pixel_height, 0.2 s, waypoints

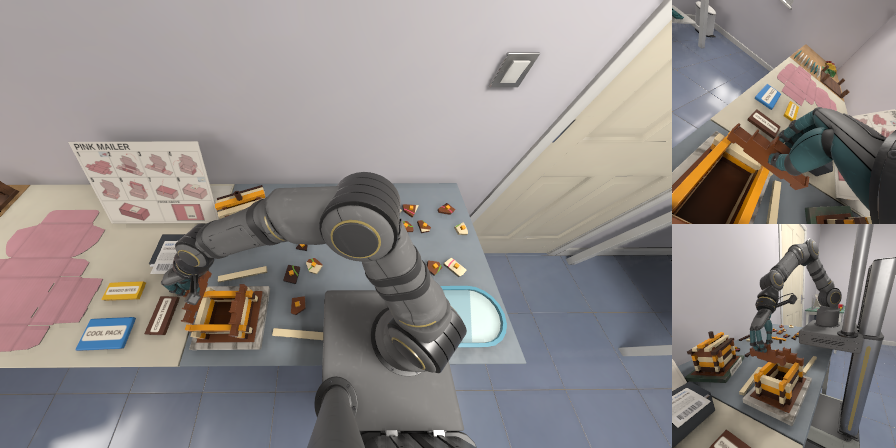R -353 553 149, -1 99 -17, -100 1 8, 10, tips 13 28 104, 18 51 105, 3 51 105. Base. Head 0 58. Camera 744, 0 85 53, 100 0 0

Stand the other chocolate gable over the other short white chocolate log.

R183298190500493500490t501508498i500494498m500496498 B500500500
